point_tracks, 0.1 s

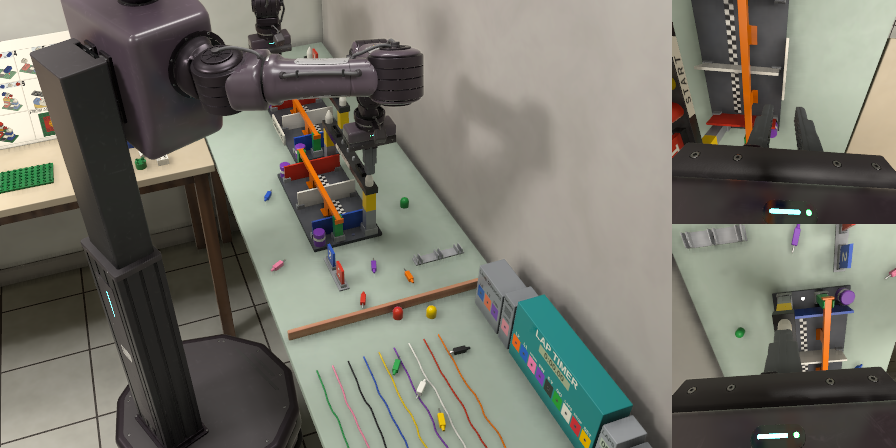R 78 -129 1682, 3 76 65, -95 22 -22, 0. L -180 -424 2058, 3 77 64, -95 22 -23, 25. Base. Camera 1963, -3 -77 -64
0: (368.5, 123.3, 1.604)
1: (372.7, 166.5, 1.684)
2: (364.6, 168.3, 1.679)
10: (268.0, 33.9, 1.981)
11: (264.0, 74.8, 2.053)
12: (279.4, 72.0, 2.063)
base: (0.000, 0.000, 0.000)

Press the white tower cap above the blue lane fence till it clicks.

0: (368.1, 128.8, 1.611)
1: (372.0, 171.8, 1.690)
2: (364.0, 173.5, 1.686)
10: (268.3, 33.7, 1.981)
11: (264.2, 74.6, 2.053)
12: (279.6, 71.8, 2.063)
